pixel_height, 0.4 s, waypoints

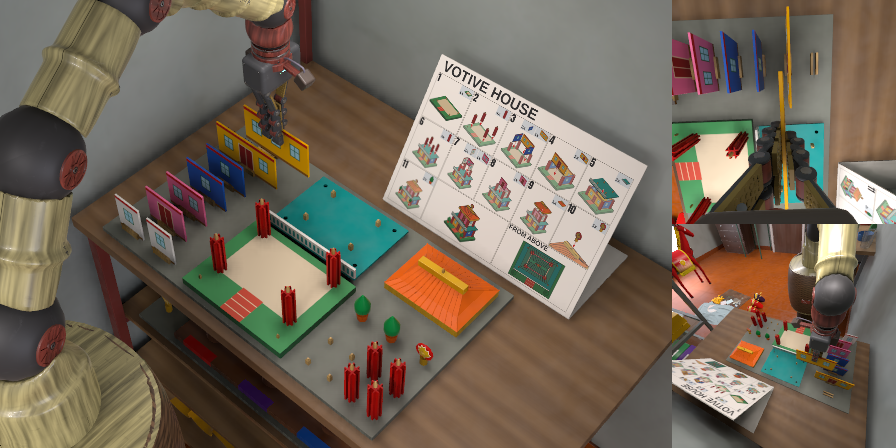R -109 1273 1356, 0 100 1, 67 -1 74, 3. Base. Camera 1461, 0 75 66, 100 0 0

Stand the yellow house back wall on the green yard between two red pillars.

R293182208499500500497 B500500500
